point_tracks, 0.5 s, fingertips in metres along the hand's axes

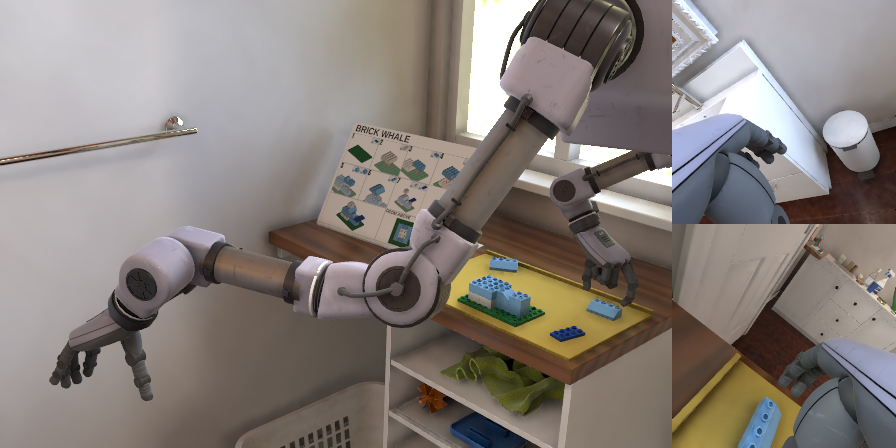R 564 141 1701, -1 94 33, 67 26 -70, 76, tips 15 1 124, 25 92 125, 5 92 125, -11 40 66, -27 38 60. L -316 225 1161, -1 94 34, 89 16 -43, 96, tips 15 12 123, 26 -105 124, 5 -106 125, -16 -106 122, -40 -102 103. Base. Camera 758, 1 -94 -34
0: (613.2, 236.8, 1.661)
1: (585.7, 283.7, 1.734)
2: (627.2, 298.2, 1.667)
3 thumb: (0.015, 0.001, 0.124)
4 index: (0.025, 0.092, 0.125)
5 middle: (0.005, 0.092, 0.125)
6 ring: (-0.011, 0.040, 0.066)
7 little: (-0.027, 0.038, 0.060)
10: (105.1, 304.5, 1.121)
11: (144.6, 391.3, 1.136)
12: (81.4, 371.4, 1.186)
13 thumb: (0.015, 0.012, 0.123)
14 index: (0.026, -0.105, 0.124)
15 middle: (0.005, -0.106, 0.125)
16 ring: (-0.016, -0.106, 0.122)
17 little: (-0.040, -0.102, 0.103)
base: (0.000, 0.000, 0.000)

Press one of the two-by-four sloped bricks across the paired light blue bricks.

0: (611.3, 251.1, 1.671)
1: (587.2, 298.2, 1.740)
2: (621.9, 310.9, 1.683)
3 thumb: (0.015, 0.010, 0.124)
4 index: (0.023, 0.084, 0.125)
5 middle: (0.005, 0.085, 0.125)
6 ring: (-0.012, 0.040, 0.066)
